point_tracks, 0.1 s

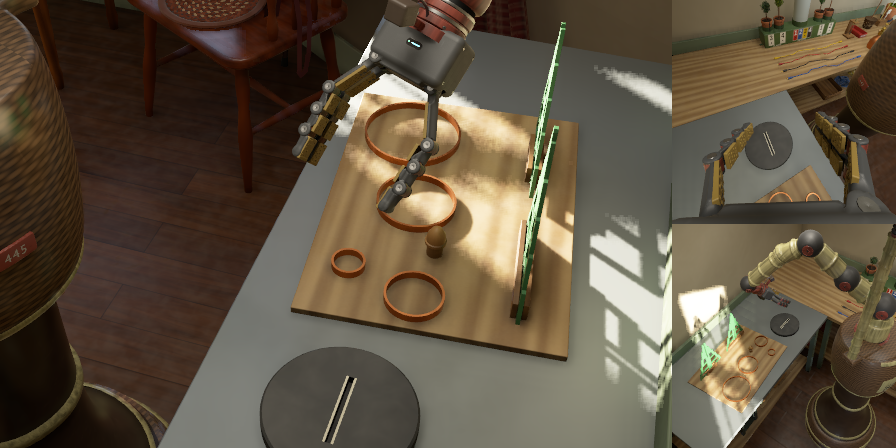R 13 -53 959, -51 85 10, -76 -51 42, 99. Camera 963, 1 -72 -70
0: (406.5, 75.6, 0.947)
1: (391.1, 201.1, 0.934)
2: (306.2, 147.2, 0.983)

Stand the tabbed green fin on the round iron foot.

0: (438.4, 51.3, 0.957)
1: (423.5, 174.0, 0.978)
2: (345.9, 122.3, 1.012)
